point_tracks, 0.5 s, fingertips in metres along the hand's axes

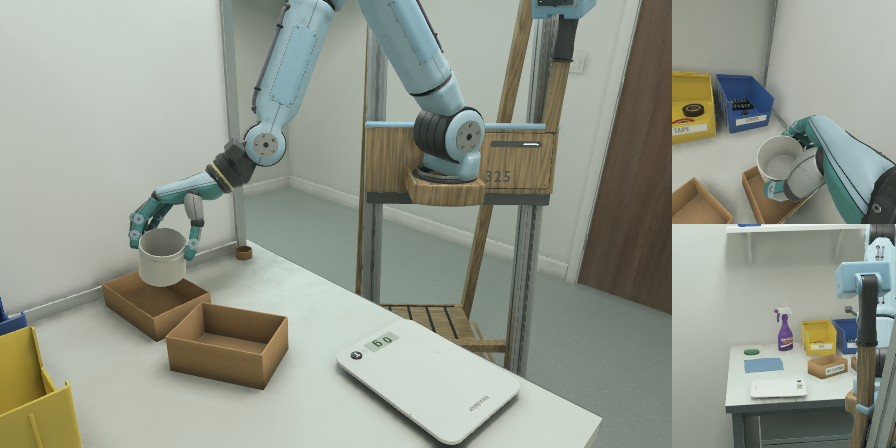R -282 36 780, -23 97 -8, -97 -23 -8, 69, tips 16 5 125, 21 90 126, 3 90 126, -12 85 121, -28 87 109. Camera 467, 1 -93 -37
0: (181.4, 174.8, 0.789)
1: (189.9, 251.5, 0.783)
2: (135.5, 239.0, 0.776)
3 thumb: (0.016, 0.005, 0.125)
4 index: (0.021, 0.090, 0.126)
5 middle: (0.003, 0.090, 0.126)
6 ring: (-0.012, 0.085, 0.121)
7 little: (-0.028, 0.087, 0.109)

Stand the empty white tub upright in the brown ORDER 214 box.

0: (168.4, 184.2, 0.838)
1: (175.3, 251.5, 0.797)
2: (133.4, 248.6, 0.806)
3 thumb: (0.014, 0.017, 0.125)
4 index: (0.021, 0.084, 0.126)
5 middle: (0.003, 0.086, 0.125)
6 ring: (-0.011, 0.083, 0.121)
